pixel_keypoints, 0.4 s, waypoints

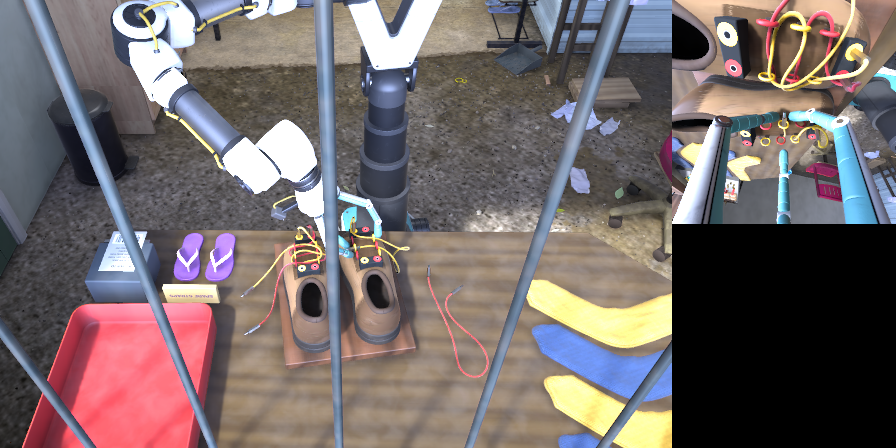R 31 48 1235, 41 63 66, 22 -77 60, 48, tips 0 -15 200, 13 8 200, -52 30 200. Base. Camera 1835, -2 -69 -72

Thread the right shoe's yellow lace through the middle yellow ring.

R491476500511549502518515498t500507500i494497500m500500500 B500500500
